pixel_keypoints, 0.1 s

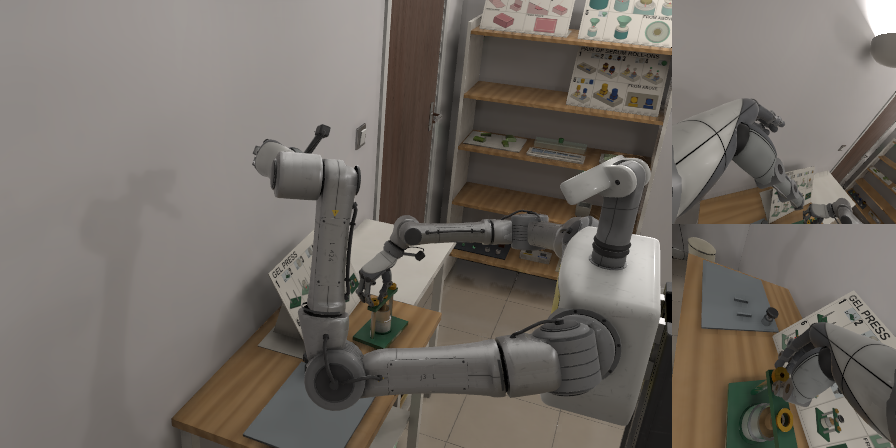R 116 225 2037, -1 90 44, -91 18 -37, 19, tips 16 34 133, 27 68 135, 6 69 134, -11 44 66. L -74 -123 1341, 38 6 92, 85 38 -37, 104, tips 9 10 133, 25 -112 135, 7 -113 135, -11 -113 131. Base. Camera 1252, 3 -90 -44

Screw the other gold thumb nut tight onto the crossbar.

R539559500541612496534611504t501515495i497490497m500493497r500501497 L433391501488422501436390501 B500500500
